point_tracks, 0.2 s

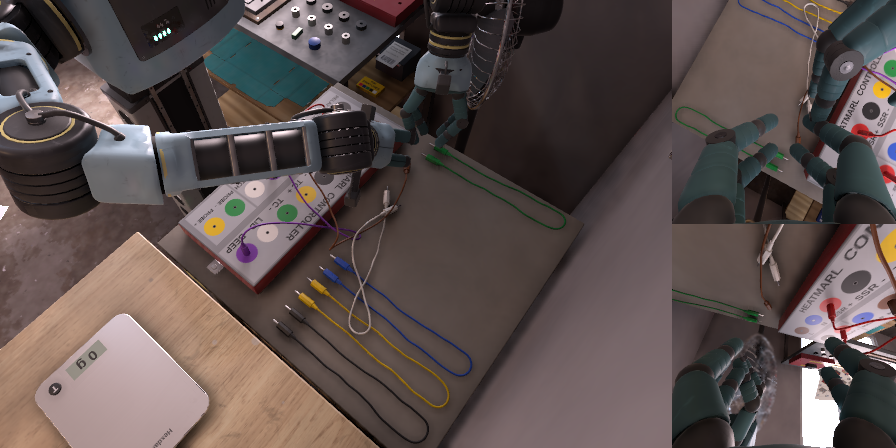R 68 -133 746, 28 -17 95, -95 -21 24, 84, tips 19 -50 131, 19 50 131, -19 50 131, -19 -53 131. L 160 -150 754, -4 79 61, -98 -16 15, 25, tips 17 27 132, 19 -14 130, -19 -14 130, -19 14 130. Base. Camera 751, -4 -49 -87
0: (359.9, 142.3, 0.633)
1: (407.4, 147.8, 0.734)
2: (346.0, 137.3, 0.759)
3: (0.019, -0.050, 0.131)
4: (0.019, 0.050, 0.131)
5: (-0.019, 0.050, 0.131)
6: (-0.019, -0.053, 0.131)
10: (444.6, 60.0, 0.680)
11: (417.8, 131.0, 0.757)
12: (444.8, 134.6, 0.751)
13: (0.017, 0.027, 0.132)
14: (0.019, -0.014, 0.130)
15: (-0.019, -0.014, 0.130)
16: (-0.019, 0.014, 0.130)
base: (0.000, 0.000, 0.000)

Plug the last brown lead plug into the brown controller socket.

0: (359.4, 141.2, 0.636)
1: (405.7, 146.4, 0.738)
2: (344.4, 136.7, 0.762)
5: (-0.019, 0.051, 0.132)
6: (-0.019, -0.026, 0.131)
10: (446.3, 60.0, 0.678)
11: (426.9, 132.3, 0.753)
12: (439.0, 133.8, 0.750)
13: (0.019, -0.009, 0.113)
14: (0.019, 0.030, 0.095)
15: (-0.019, 0.029, 0.096)
16: (-0.019, -0.029, 0.096)
